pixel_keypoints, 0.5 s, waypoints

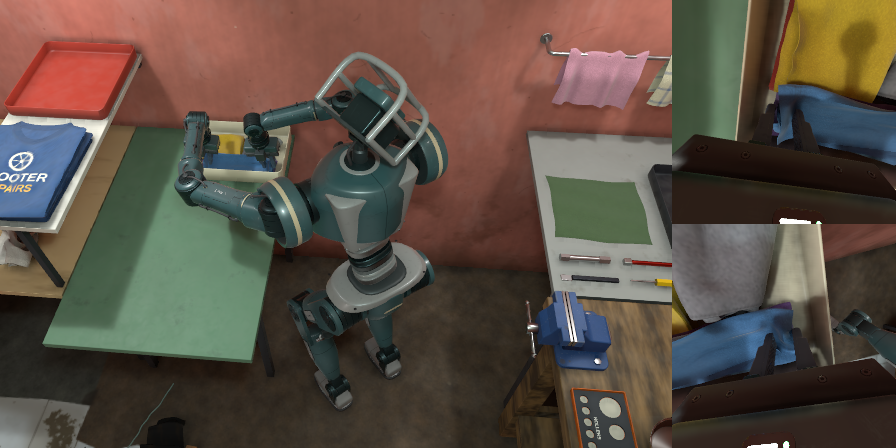R -232 -208 1981, 14 50 85, 99 1 -16, 24. L -455 -223 1993, -8 49 87, 99 12 2, 25. Base. Camera 2274, -1 -61 -79

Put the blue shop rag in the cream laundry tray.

R424377499425409500441409499 L366371500377404500361401499 B500500500
